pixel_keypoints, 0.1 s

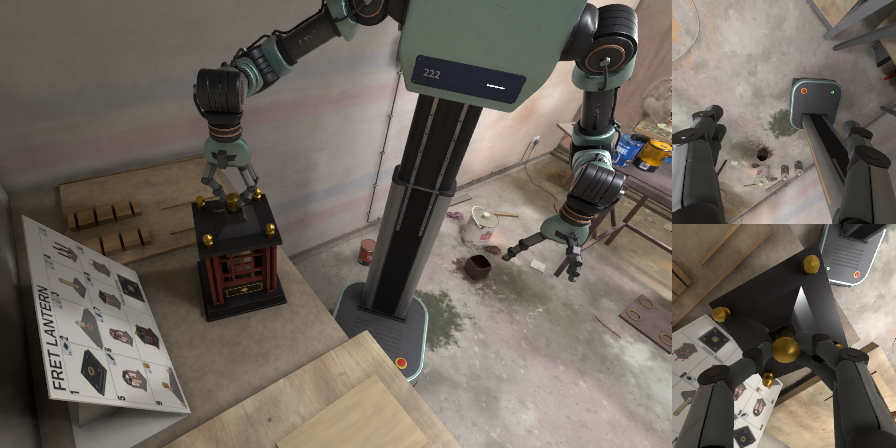R -224 -60 815, -10 74 67, 99 10 4, 22, tips 0 -20 145, 12 19 147, -12 19 146. L 481 95 892, -11 73 67, -96 -26 13, 126, tips 0 75 145, 12 -74 147, -12 -74 147. Base. Camera 1669, 11 -74 -67

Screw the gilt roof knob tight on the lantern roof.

R392385501392453508401461495t500516494i500486495m500489497 L727504500 B500500500
